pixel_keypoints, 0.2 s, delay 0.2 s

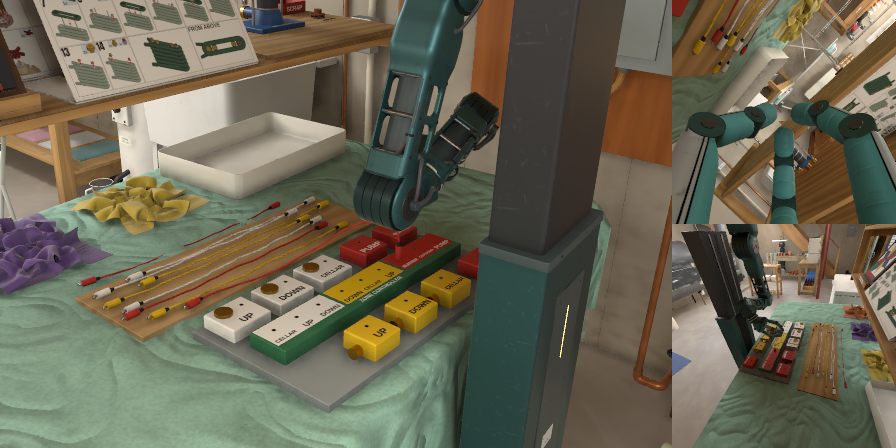R 96 -117 1523, -75 5 66, -37 -86 -36, 15, tips 0 -16 152, 14 8 153, -14 8 153. Base. Camera 1549, 2 -91 -42

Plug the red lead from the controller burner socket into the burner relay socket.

R567421498516436492516404497t500501500i500500500m500500500
